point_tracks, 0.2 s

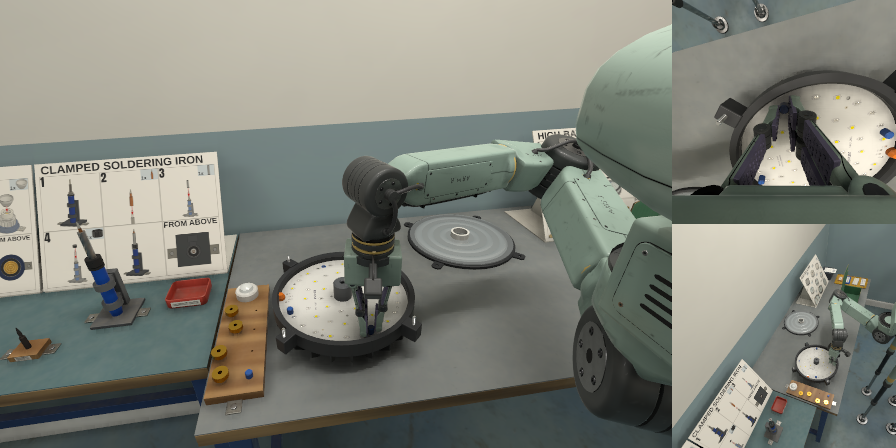R 60 164 576, 3 88 47, -100 -1 10, 11. Base. Camera 493, -4 -88 -47
0: (371.5, 261.0, 0.519)
1: (379.4, 319.6, 0.574)
2: (361.1, 318.9, 0.577)
base: (0.000, 0.000, 0.000)

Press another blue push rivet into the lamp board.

0: (371.4, 264.2, 0.522)
1: (376.2, 322.1, 0.577)
2: (364.2, 321.6, 0.579)
